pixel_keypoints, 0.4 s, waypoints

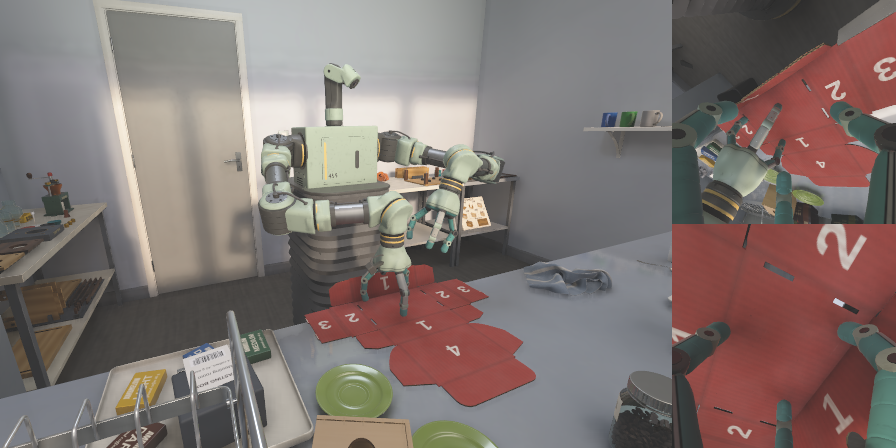R 143 195 868, 3 96 27, -31 -25 92, 115, tips 0 -66 147, 57 33 146, -57 33 147. L 257 50 928, -35 93 8, 89 31 34, 100, tips 0 58 147, 50 -29 147, -50 -29 147. Base. Camera 1238, -2 -96 -27

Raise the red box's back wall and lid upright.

R552541521565621530539590514t500500500i500500500m500500500 L627464480614530504590508462t500500500i500500500m500500500 B500500500
